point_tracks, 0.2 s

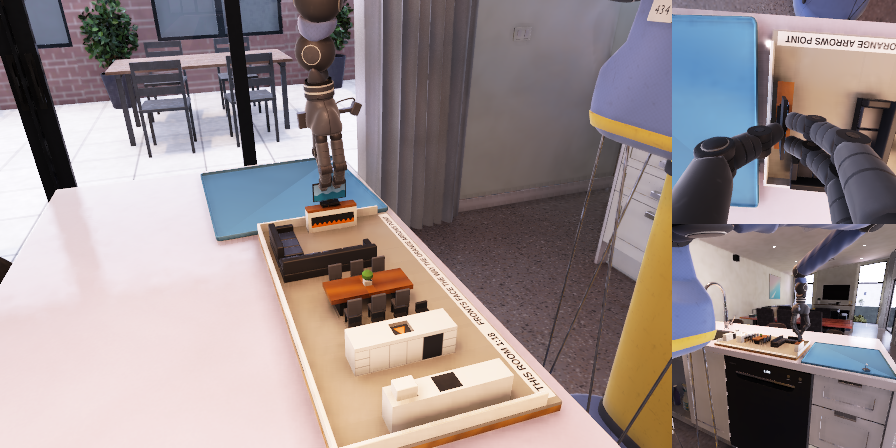R -17 -97 1042, 9 87 49, 29 45 -85, 0, tips 0 -12 176, 15 10 178, -15 10 178. Base. Camera 515, -3 -89 -45
0: (321.7, 123.9, 0.984)
1: (326.0, 176.4, 1.051)
2: (328.6, 179.8, 1.034)
3: (0.000, -0.012, 0.176)
4: (0.015, 0.010, 0.178)
5: (-0.015, 0.010, 0.178)
base: (0.000, 0.000, 0.000)

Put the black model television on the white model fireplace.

0: (322.4, 127.2, 0.986)
1: (326.7, 179.1, 1.054)
2: (329.3, 182.7, 1.036)
3: (0.000, -0.001, 0.171)
4: (0.015, 0.002, 0.175)
5: (-0.015, 0.002, 0.174)
